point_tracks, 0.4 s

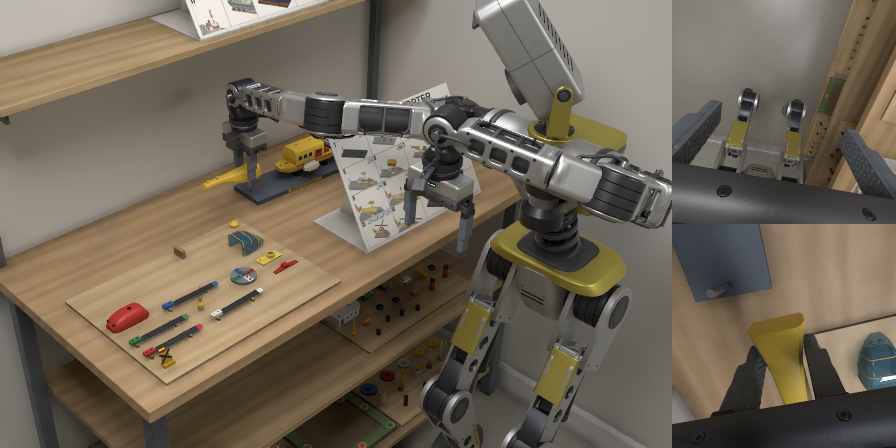R -220 -127 2202, -2 84 54, 70 40 -60, 35. L 178 13 1618, -2 84 54, -71 -39 58, 110. Base. Camera 1200, 2 -84 -54
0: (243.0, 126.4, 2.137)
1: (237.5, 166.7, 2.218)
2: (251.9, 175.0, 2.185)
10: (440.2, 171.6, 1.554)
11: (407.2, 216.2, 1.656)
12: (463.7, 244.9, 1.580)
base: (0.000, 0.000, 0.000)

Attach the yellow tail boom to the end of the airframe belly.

0: (266.7, 107.2, 2.220)
1: (262.1, 147.4, 2.299)
2: (273.4, 153.8, 2.271)
10: (440.2, 171.6, 1.554)
11: (407.2, 216.2, 1.656)
12: (463.7, 244.8, 1.580)
